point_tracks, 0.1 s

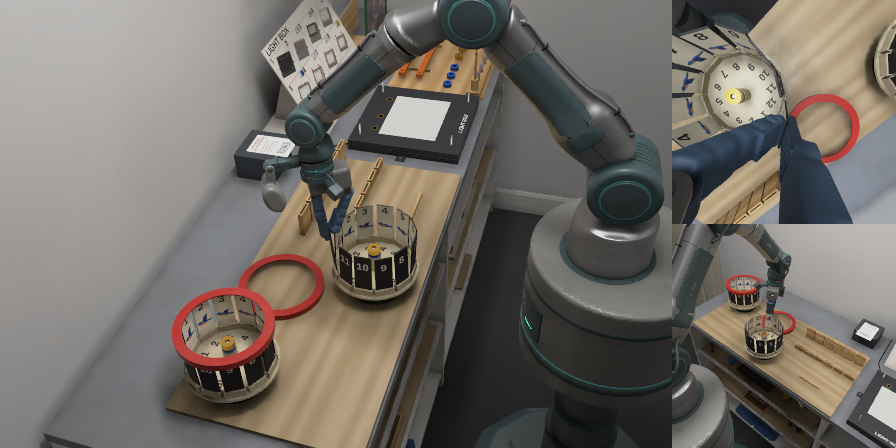R -15 15 1515, 13 82 56, -97 21 -8, 2. Base. Camera 1175, -7 -75 -65
0: (318.8, 180.0, 1.448)
1: (332.6, 229.0, 1.516)
2: (322.2, 231.3, 1.514)
base: (0.000, 0.000, 0.000)

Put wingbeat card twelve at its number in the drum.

0: (320.0, 180.5, 1.448)
1: (333.1, 229.7, 1.516)
2: (323.5, 231.8, 1.514)
